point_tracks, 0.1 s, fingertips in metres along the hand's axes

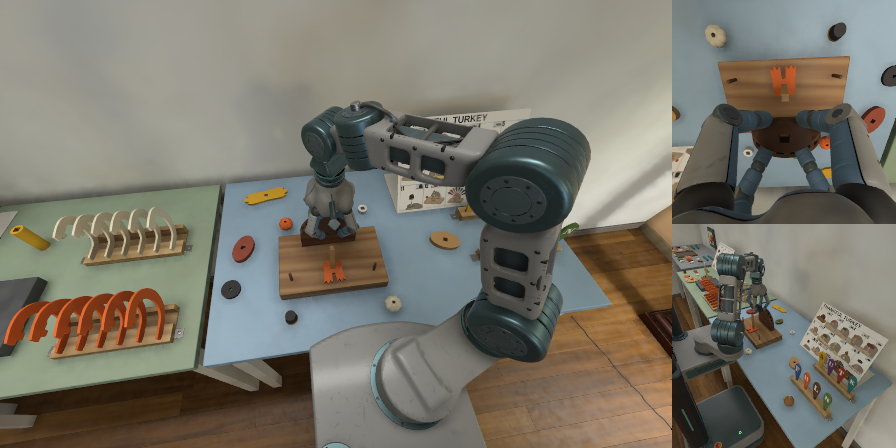R -13 0 674, 0 58 82, -77 -52 37, 51, tips 0 -34 157, 35 0 157, 0 36 157, -35 0 157. Base. Head -7 54. Camera 742, 0 -59 -81
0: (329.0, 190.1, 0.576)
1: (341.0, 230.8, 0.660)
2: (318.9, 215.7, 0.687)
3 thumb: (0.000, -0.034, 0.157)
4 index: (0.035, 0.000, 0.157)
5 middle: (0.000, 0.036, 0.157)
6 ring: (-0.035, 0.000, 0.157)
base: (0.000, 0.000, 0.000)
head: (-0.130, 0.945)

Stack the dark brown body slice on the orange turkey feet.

0: (330.4, 203.7, 0.562)
1: (340.3, 241.9, 0.649)
2: (321.8, 229.8, 0.669)
3 thumb: (0.000, -0.024, 0.154)
4 index: (0.020, 0.000, 0.152)
5 middle: (0.000, 0.021, 0.151)
6 ring: (-0.020, 0.000, 0.151)
